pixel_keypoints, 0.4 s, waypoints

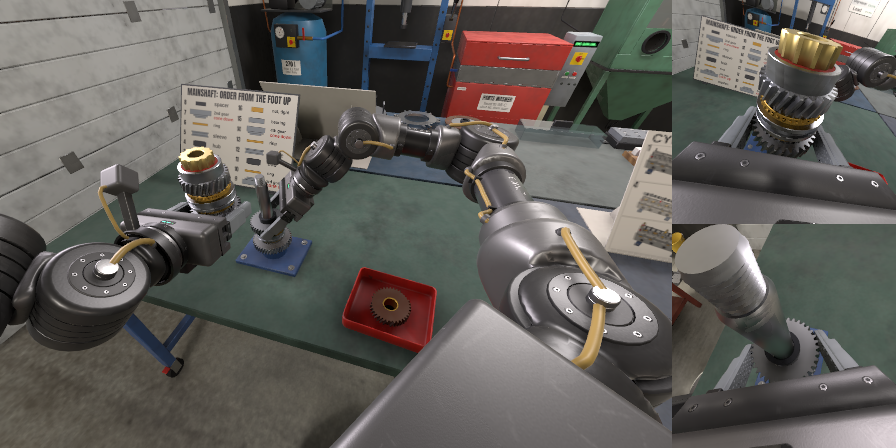R -160 -6 627, -70 61 38, -17 -66 74, 82. L -182 -26 423, 16 -43 89, 99 11 -13, 72. Head -40 41. Camera 520, 0 -75 -66

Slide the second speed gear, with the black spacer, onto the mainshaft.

R464445497431522488432473507 L327530488407477491359468488
